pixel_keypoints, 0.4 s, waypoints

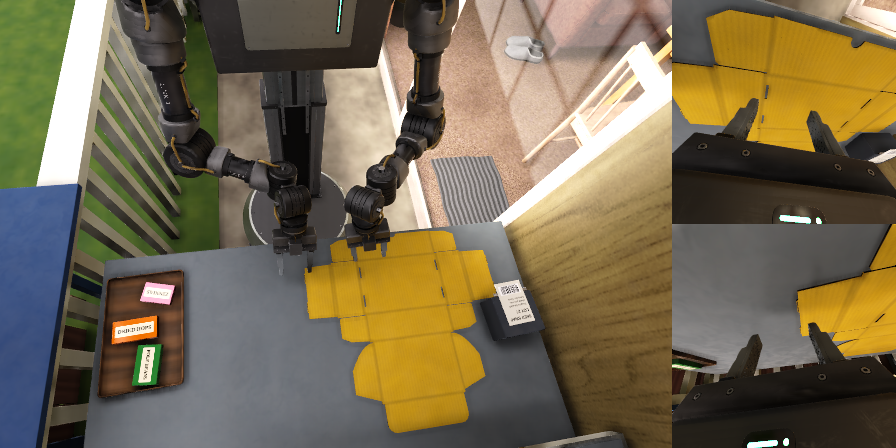R -112 123 988, -3 85 52, 98 -7 17, 66. L 93 84 1000, 13 63 77, 99 -16 -3, 69. Base. Camera 1023, 8 -40 -91

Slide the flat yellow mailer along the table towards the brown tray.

R470513530469567535478565522 L555501574556553546546554540 B500500500
